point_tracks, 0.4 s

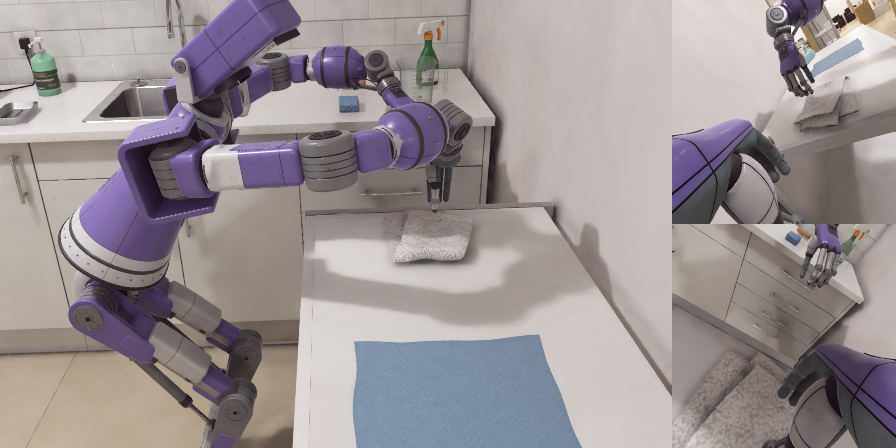R 214 -50 1478, 0 94 34, 10 -34 94, 47, tips 15 16 124, 21 78 126, 4 78 126, -12 78 122. L 178 -223 1792, 15 96 23, -46 -14 88, 45, tips 15 -17 124, 21 -77 125, 4 -77 125, -12 -77 121. Camera 712, -3 -89 -45
0: (436.2, 146.1, 1.437)
1: (433.6, 204.9, 1.446)
2: (432.6, 195.4, 1.509)
3: (0.015, 0.016, 0.124)
4: (0.021, 0.078, 0.126)
5: (0.004, 0.078, 0.126)
6: (-0.012, 0.078, 0.122)
10: (396.3, 92.8, 1.764)
11: (395.7, 138.2, 1.820)
12: (409.2, 138.8, 1.763)
13: (0.015, -0.017, 0.124)
14: (0.021, -0.077, 0.125)
15: (0.004, -0.077, 0.125)
16: (-0.012, -0.077, 0.121)

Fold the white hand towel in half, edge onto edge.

0: (439.2, 140.3, 1.469)
1: (434.9, 197.8, 1.481)
2: (435.5, 188.4, 1.544)
10: (396.3, 92.8, 1.765)
11: (395.7, 138.2, 1.821)
12: (409.1, 138.8, 1.763)
